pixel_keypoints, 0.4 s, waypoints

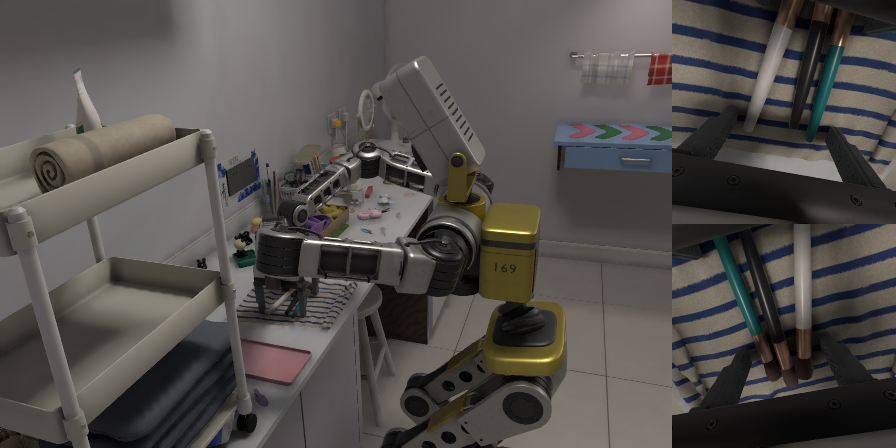R -94 167 1514, 6 93 37, -95 -6 31, 76. L -131 208 1421, 5 93 38, 95 7 -31, 97. Base. Camera 1492, -6 -93 -37

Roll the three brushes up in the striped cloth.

R457531502476597503446591501 L439560502462629504425621501 B500500500
